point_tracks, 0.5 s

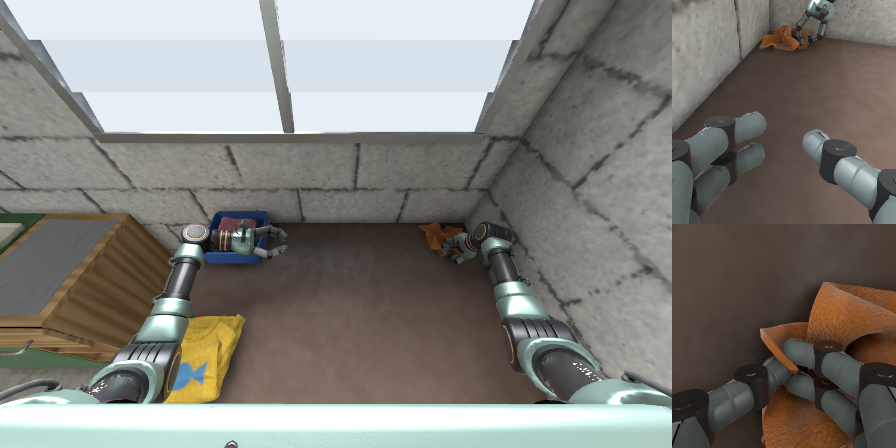R 435 111 871, -8 33 94, -19 -93 31, 0, tips 0 -4 141, 12 7 144, -12 7 144. L -172 59 716, 92 7 39, 21 75 -62, 24, tips 0 21 146, 12 -20 146, -12 -20 147. Base. Head 0 50. Camera 758, 0 -64 -77
0: (466.4, 244.0, 0.758)
1: (447.9, 253.9, 0.868)
2: (446.1, 248.9, 0.874)
3: (0.000, -0.004, 0.141)
4: (0.012, 0.007, 0.144)
5: (-0.012, 0.007, 0.144)
10: (240.7, 239.9, 0.669)
11: (281.7, 247.1, 0.702)
12: (280.9, 236.0, 0.729)
13: (0.000, 0.021, 0.146)
14: (0.012, -0.020, 0.146)
15: (-0.012, -0.020, 0.147)
base: (0.000, 0.000, 0.000)
head: (0.001, 0.874)

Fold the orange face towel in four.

0: (467.1, 242.9, 0.752)
1: (448.5, 253.2, 0.862)
2: (446.6, 248.2, 0.868)
3: (0.000, 0.015, 0.129)
4: (0.012, -0.012, 0.134)
5: (-0.012, -0.012, 0.134)
10: (240.9, 239.8, 0.669)
11: (281.9, 247.0, 0.703)
12: (281.1, 235.9, 0.730)
15: (-0.012, -0.020, 0.146)
head: (0.001, 0.872)
